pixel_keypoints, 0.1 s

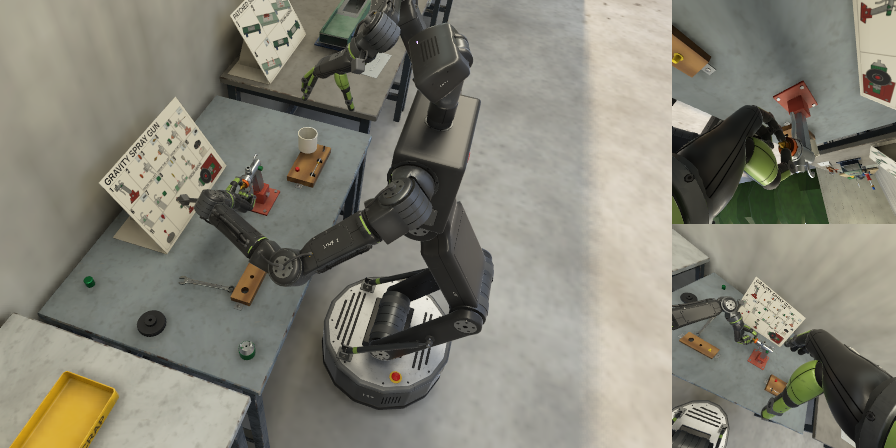R -19 -301 1215, -6 64 77, -95 -27 16, 96, tips 15 -12 123, 21 106 124, 4 106 125, -13 107 122, -28 104 102. L -279 -121 1519, 27 -72 64, -16 -69 -71, 4, tips 18 -33 106, 19 -59 107, 7 -44 64, -10 -41 58, -21 -40 53. Base. Camera 2042, 6 -64 -77

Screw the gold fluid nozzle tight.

R494249501514323501469307501 L392482502409438504408443501t501488494i501509495m500500499r499499499l500499498 B500500500
